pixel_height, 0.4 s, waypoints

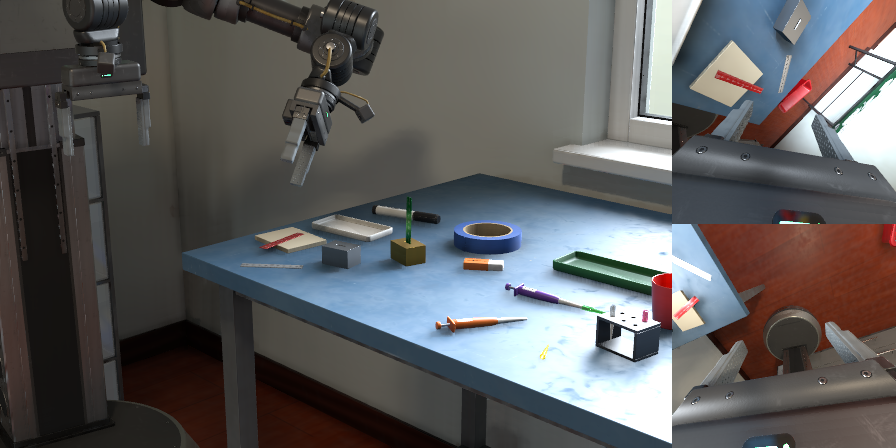R -360 331 1566, 0 100 0, -85 0 -53, 110. L -77 396 1652, -32 76 -57, -11 -62 -77, 83. Camera 533, -1 29 96, 100 2 0

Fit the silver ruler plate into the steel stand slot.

R106141203 L288174129491557456483
